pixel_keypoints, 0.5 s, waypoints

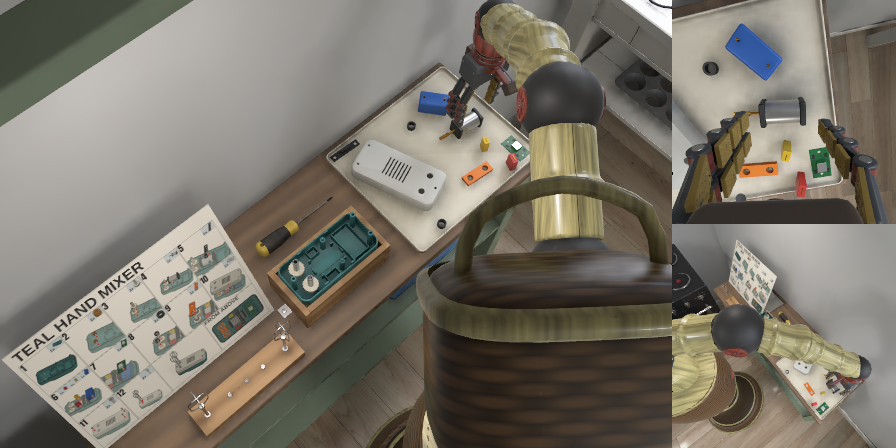R 295 -255 1588, 0 41 91, 85 -49 22, 79. Base. Camera 1439, -1 -41 -91

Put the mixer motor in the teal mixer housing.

R639293527611355525647323525 B500500500
